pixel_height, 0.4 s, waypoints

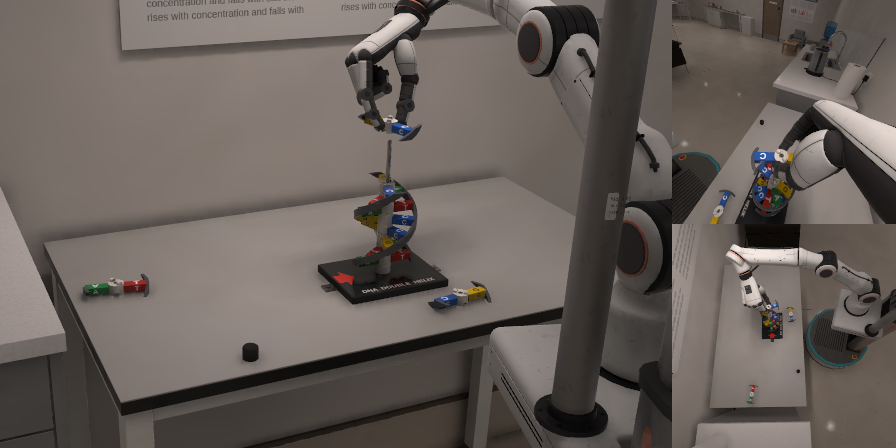R 109 481 1642, 15 91 -38, -91 -3 -42, 8, tips 22 46 176, 22 88 178, 9 64 89, -14 61 79, -31 60 72. Camera 794, 1 38 92, 100 -3 0

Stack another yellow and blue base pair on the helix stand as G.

R389120308500499500492t502514496i502487496m500500500r500500500l501500500
